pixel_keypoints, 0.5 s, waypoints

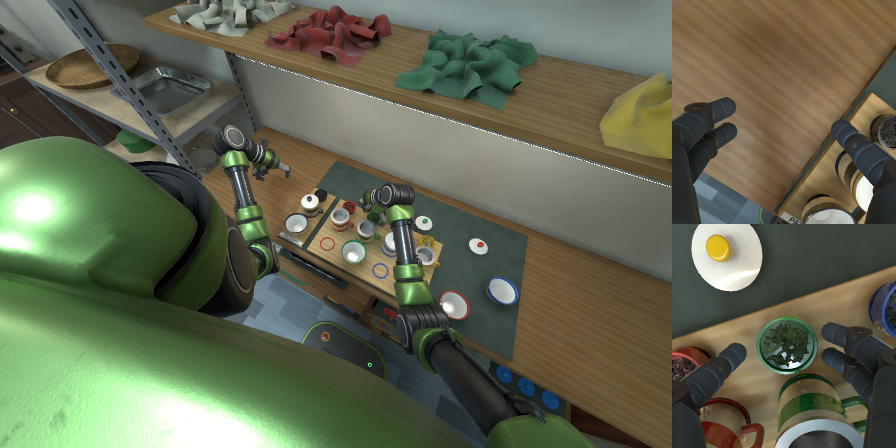R 145 -33 864, 11 39 91, 75 57 -34, 63, tips 0 -41 145, 12 39 147, -12 39 146. L -235 -186 858, 0 22 97, 100 -2 1, 79, tips 0 49 145, 12 -48 147, -12 -47 147. Base. Camera 1630, 0 -51 -86

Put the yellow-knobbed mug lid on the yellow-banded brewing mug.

R545423541533444536547467522t500499500i500501500m500501500 L429403500452426500424427500t500501500i500500500m500499500 B500500500
